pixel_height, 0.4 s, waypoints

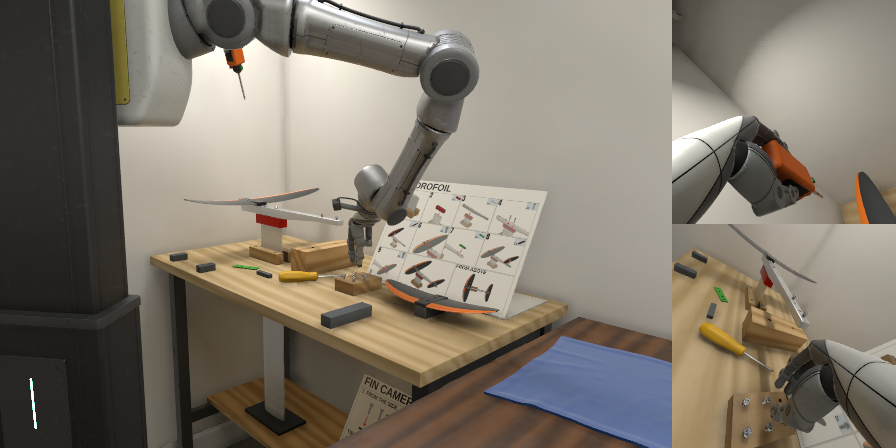R 56 313 1291, -1 100 6, -13 -6 99, 22, tips 15 32 134, 26 69 135, 7 70 135, -11 44 72. L -309 -257 1621, 15 92 37, -54 39 -75, 36, tips 14 -24 134, 26 -76 135, 7 -77 135, -12 -70 132. Base. Camera 391, 0 17 99, 100 0 0

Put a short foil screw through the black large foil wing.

R353269047500500500501t500500500i500501500m500500500r500500500 L231044649500500500485t504463487i497520494m499516494r501505498 B500500500
